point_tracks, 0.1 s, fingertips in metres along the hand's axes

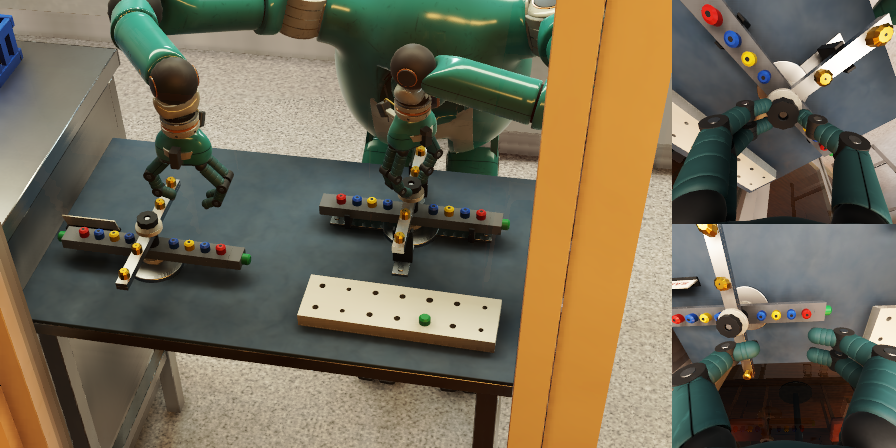R -238 -38 1787, 2 75 66, 98 12 -17, 47, tips 0 -33 130, 12 31 131, -12 31 131. L 131 -73 1873, 4 75 66, 81 -41 42, 25, tips 0 22 145, 12 -21 147, -12 -19 146. Base. Camera 1303, -4 -75 -66
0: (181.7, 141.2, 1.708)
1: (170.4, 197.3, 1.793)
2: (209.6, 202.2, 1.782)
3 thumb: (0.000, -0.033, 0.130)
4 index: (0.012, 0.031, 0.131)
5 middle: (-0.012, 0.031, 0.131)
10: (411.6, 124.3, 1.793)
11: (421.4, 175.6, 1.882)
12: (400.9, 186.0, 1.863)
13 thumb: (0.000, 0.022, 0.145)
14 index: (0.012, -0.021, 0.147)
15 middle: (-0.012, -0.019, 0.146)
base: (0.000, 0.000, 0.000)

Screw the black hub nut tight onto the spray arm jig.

0: (181.5, 141.0, 1.708)
1: (170.3, 197.2, 1.793)
2: (209.4, 202.0, 1.782)
10: (411.5, 124.2, 1.793)
11: (419.7, 179.5, 1.874)
12: (401.5, 181.7, 1.871)
13 thumb: (0.000, 0.020, 0.144)
14 index: (0.012, -0.019, 0.146)
15 middle: (-0.012, -0.018, 0.145)
